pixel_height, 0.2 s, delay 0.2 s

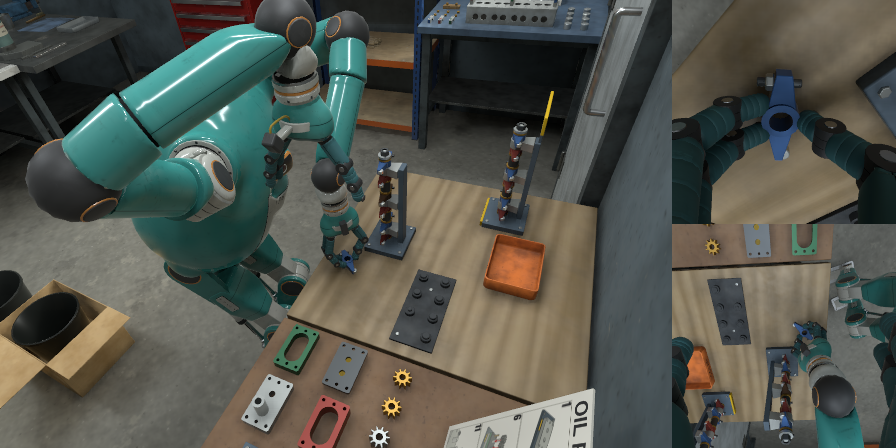R -74 397 528, 1 100 0, -90 1 43, 126, tips 0 -75 146, 12 74 147, -12 74 147. L -46 757 700, 10 99 -9, 94 -6 34, 18, tips 0 18 145, 12 -17 146, -12 -17 146. Base. Camera 780, -7 68 73, 100 10 0

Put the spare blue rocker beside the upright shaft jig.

R313182383i500500500m500500500 L347257019500500500486t500499499i500502499m500502499
